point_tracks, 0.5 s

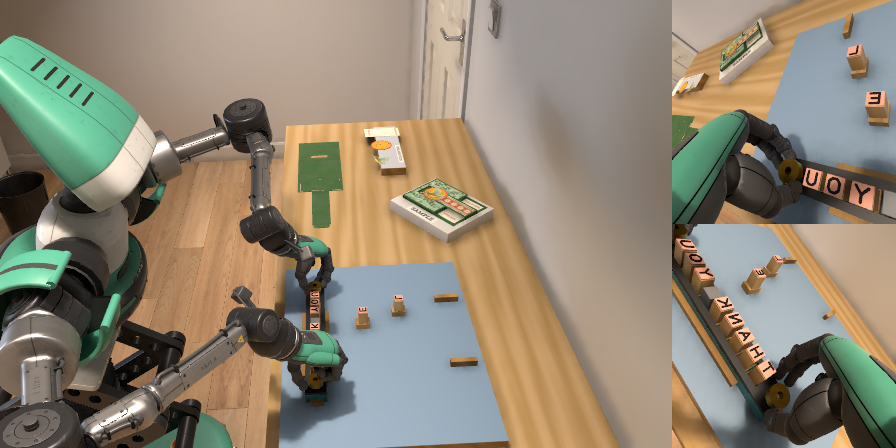R -35 271 1088, 3 82 57, 87 -30 39, 33, tips 15 22 125, 24 71 126, 7 71 126, -10 40 66, -22 39 60. L -44 126 1292, 3 83 56, -72 41 -56, 19, tips 16 -27 124, 24 -63 125, 6 -61 125, -10 -43 55, -22 -42 50. Base. Camera 899, -3 -82 -56
0: (311.8, 327.9, 1.020)
1: (301.5, 383.4, 1.078)
2: (328.5, 371.4, 1.099)
3: (0.015, 0.022, 0.125)
4: (0.024, 0.071, 0.126)
5: (0.007, 0.071, 0.126)
6: (-0.010, 0.040, 0.066)
7: (-0.022, 0.039, 0.060)
10: (310.8, 236.3, 1.224)
11: (306.7, 287.7, 1.281)
12: (320.6, 279.0, 1.303)
13: (0.016, -0.027, 0.124)
14: (0.024, -0.063, 0.125)
15: (0.006, -0.061, 0.125)
16: (-0.010, -0.043, 0.055)
17: (-0.022, -0.042, 0.050)
base: (0.000, 0.000, 0.000)

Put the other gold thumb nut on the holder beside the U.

0: (311.7, 327.9, 1.020)
1: (301.4, 383.4, 1.078)
2: (328.4, 371.3, 1.099)
7: (-0.021, 0.039, 0.060)
10: (310.6, 237.3, 1.226)
11: (309.3, 286.9, 1.286)
12: (317.8, 281.6, 1.300)
13: (0.016, -0.039, 0.121)
14: (0.023, -0.056, 0.123)
15: (0.006, -0.055, 0.123)
